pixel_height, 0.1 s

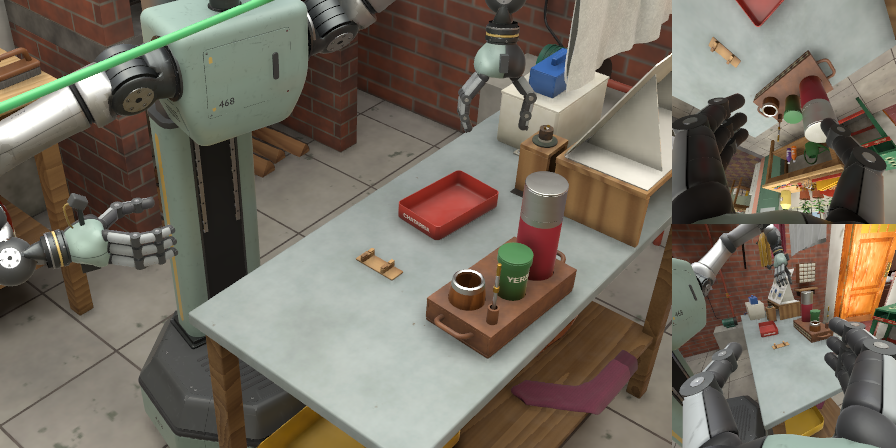R -301 885 1198, 90 0 43, 43 1 -90, 100, tips 0 -59 145, 23 58 147, 0 58 147, -23 57 146. L 293 846 1460, -2 96 -27, 100 2 -3, 87, tips 0 53 145, 23 -52 147, 0 -51 146, -23 -51 147. Base. Camera 1171, 0 60 80, 100 0 0

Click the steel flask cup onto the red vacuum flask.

done
